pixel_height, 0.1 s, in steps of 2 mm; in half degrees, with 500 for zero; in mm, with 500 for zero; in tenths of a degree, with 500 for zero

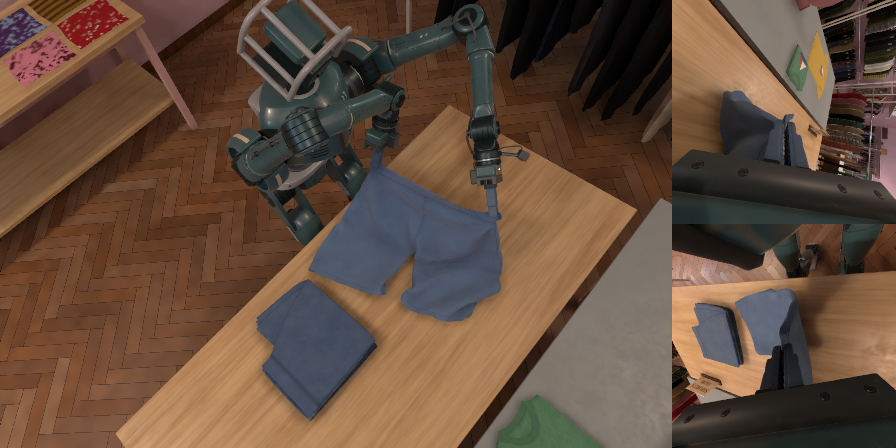R -22 1082 786, -22 92 -31, 49 38 78, 4. L 268 1076 604, 7 57 -82, -36 -75 -55, 4. Base. Camera 2135, -11 87 48, 99 12 0

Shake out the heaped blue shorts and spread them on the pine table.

R379161519503501500502 L495209523502499497496
